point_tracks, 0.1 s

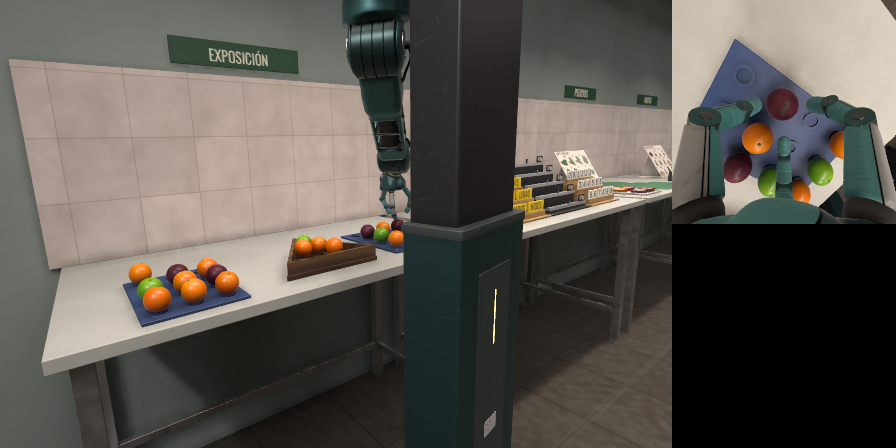R 231 -46 1412, 20 92 35, 65 14 -75, 60, tips 0 -39 153, 34 19 153, -33 19 152. Base. Camera 323, -4 -98 -19
0: (391.2, 180.7, 1.370)
1: (387.8, 209.6, 1.442)
2: (404.2, 212.2, 1.382)
3: (0.000, -0.039, 0.153)
4: (0.034, 0.019, 0.153)
5: (-0.033, 0.019, 0.152)
base: (0.000, 0.000, 0.000)

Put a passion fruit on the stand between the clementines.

0: (391.2, 182.1, 1.371)
1: (387.8, 210.9, 1.443)
2: (404.2, 213.5, 1.383)
